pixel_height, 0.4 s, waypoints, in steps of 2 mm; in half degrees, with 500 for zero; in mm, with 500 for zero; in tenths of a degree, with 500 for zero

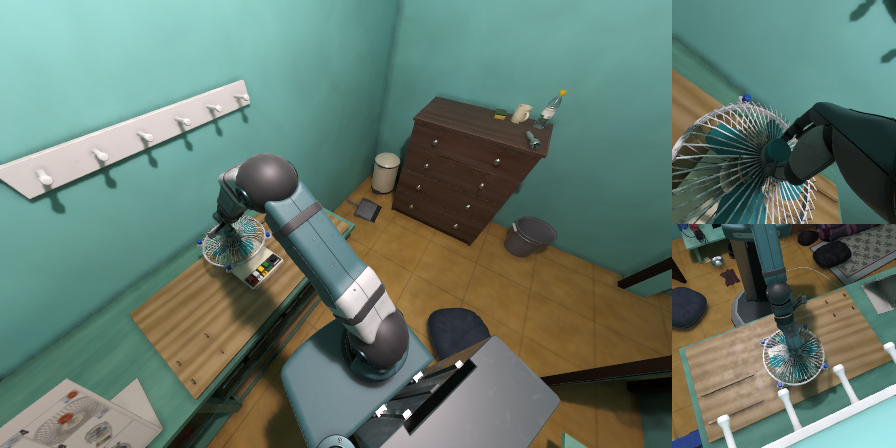R -412 681 534, -3 100 2, -74 -4 67, 21, tips 15 21 124, 16 70 125, 6 45 63. Base. Camera 1666, 0 77 64, 100 0 0

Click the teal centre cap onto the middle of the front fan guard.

R228228502500500500503t500498500i500502500m500500500 B500500500
